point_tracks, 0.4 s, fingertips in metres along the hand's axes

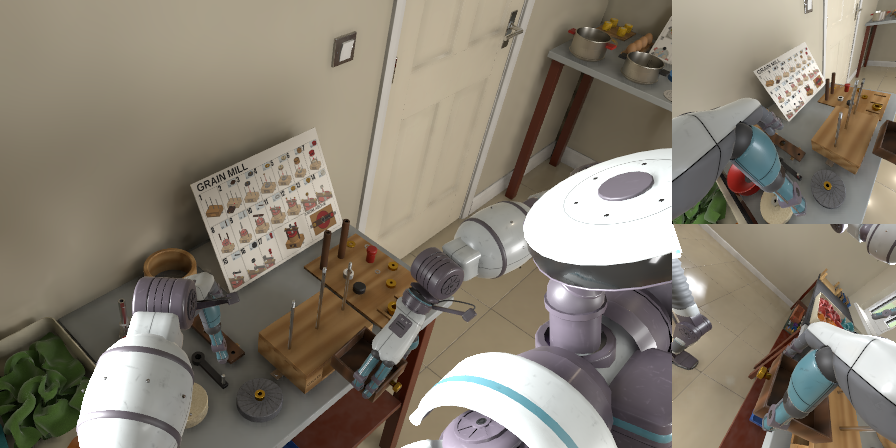R 103 315 1383, -18 69 70, -66 44 -60, 106, tips 22 -6 153, 29 121 156, 6 119 155. L -228 195 1246, 20 69 69, 23 66 -72, 119, tips 21 14 152, 30 -130 154, 6 -130 154. Base. Camera 1992, 11 -75 -65
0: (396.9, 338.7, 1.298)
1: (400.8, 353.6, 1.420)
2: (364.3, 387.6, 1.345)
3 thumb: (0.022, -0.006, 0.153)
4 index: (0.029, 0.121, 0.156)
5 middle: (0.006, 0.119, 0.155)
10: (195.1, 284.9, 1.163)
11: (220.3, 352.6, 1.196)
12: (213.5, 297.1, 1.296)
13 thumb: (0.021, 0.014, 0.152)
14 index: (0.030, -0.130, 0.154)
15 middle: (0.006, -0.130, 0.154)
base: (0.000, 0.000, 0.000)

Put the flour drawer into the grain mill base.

0: (392.8, 357.7, 1.334)
1: (394.4, 372.1, 1.452)
2: (362.8, 402.2, 1.385)
3 thumb: (0.025, 0.039, 0.154)
4 index: (0.029, 0.098, 0.159)
5 middle: (0.006, 0.109, 0.155)
10: (195.2, 284.9, 1.163)
11: (220.4, 352.6, 1.196)
12: (213.7, 297.1, 1.296)
